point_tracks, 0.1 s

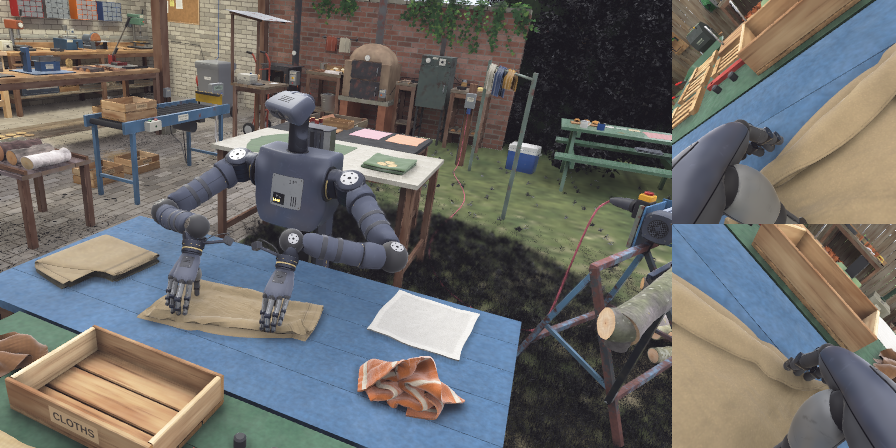R -426 226 1441, -9 94 33, -8 33 -94, 96, tips 15 -10 123, 21 104 125, 4 106 125, -12 107 122, -28 104 102. L -184 262 1405, -9 94 34, 22 -31 92, 96, tips 16 7 125, 21 -106 124, 4 -107 125, -12 -107 122, -28 -104 102. Base. Camera 1621, 9 -92 -38
0: (188.8, 262.8, 1.400)
1: (196.0, 291.2, 1.495)
2: (181.6, 310.0, 1.386)
3: (0.015, -0.010, 0.123)
4: (0.021, 0.104, 0.125)
5: (0.004, 0.106, 0.125)
6: (-0.012, 0.107, 0.122)
7: (-0.028, 0.104, 0.102)
10: (272.5, 277.2, 1.365)
11: (277.2, 305.6, 1.459)
12: (263.2, 325.3, 1.352)
13: (0.016, 0.007, 0.125)
14: (0.021, -0.106, 0.124)
15: (0.004, -0.107, 0.125)
16: (-0.012, -0.107, 0.122)
17: (-0.028, -0.104, 0.102)
base: (0.000, 0.000, 0.000)

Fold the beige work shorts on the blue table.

0: (188.6, 261.2, 1.398)
1: (195.9, 289.7, 1.493)
2: (181.4, 308.5, 1.384)
3: (0.015, -0.011, 0.123)
4: (0.021, 0.106, 0.124)
5: (0.004, 0.106, 0.126)
6: (-0.012, 0.106, 0.121)
10: (272.5, 275.6, 1.363)
11: (277.2, 304.1, 1.457)
12: (263.2, 323.8, 1.350)
13: (0.015, 0.011, 0.123)
14: (0.021, -0.107, 0.124)
17: (-0.028, -0.104, 0.103)
